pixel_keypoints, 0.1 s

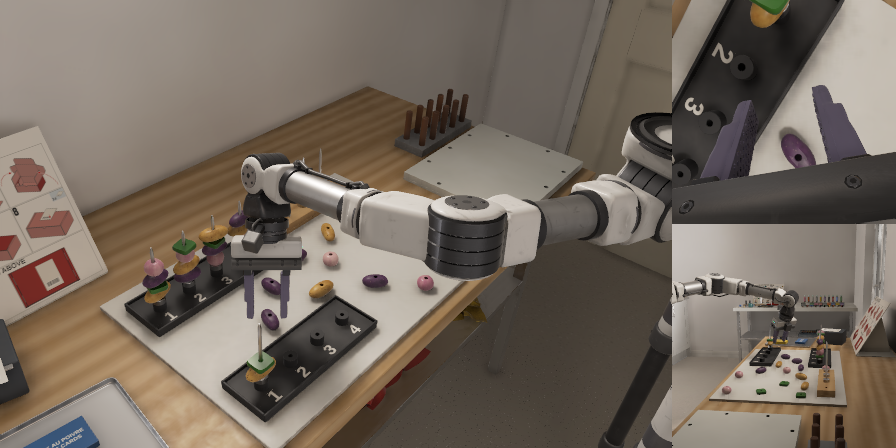R -113 141 1041, -2 98 18, -100 0 -8, 43. Base. Camera 1643, 5 -81 -58

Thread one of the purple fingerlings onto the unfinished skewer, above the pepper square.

R427511517449612521415619514 B500500500
